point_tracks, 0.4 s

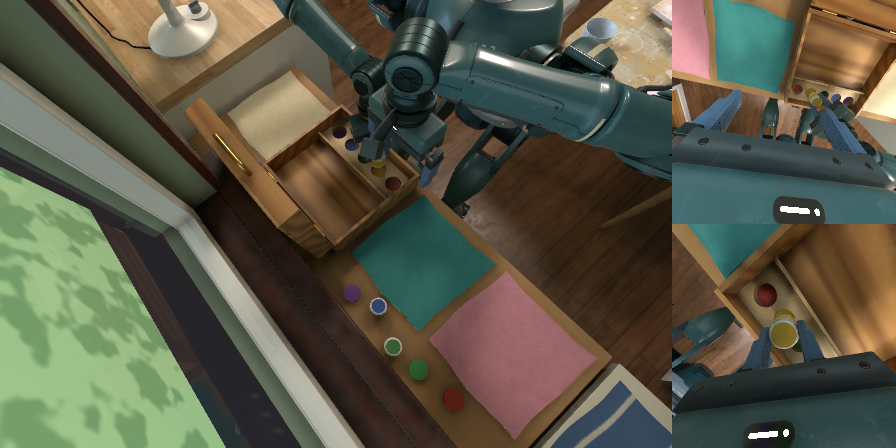R 105 -177 835, 17 55 82, -96 29 0, 36. L 110 -115 565, 10 34 93, -63 -70 33, 110. Base. Camera 829, -10 -34 -93
0: (373.2, 113.8, 0.737)
1: (387.3, 149.8, 0.835)
2: (365.9, 156.1, 0.835)
10: (406.2, 109.1, 0.453)
11: (373.7, 132.5, 0.587)
12: (426.8, 180.9, 0.544)
base: (0.000, 0.000, 0.000)

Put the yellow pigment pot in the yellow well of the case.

0: (374.3, 118.4, 0.752)
1: (386.2, 153.8, 0.849)
2: (368.9, 159.0, 0.849)
10: (406.4, 108.8, 0.453)
11: (373.8, 132.3, 0.586)
12: (427.0, 180.7, 0.544)
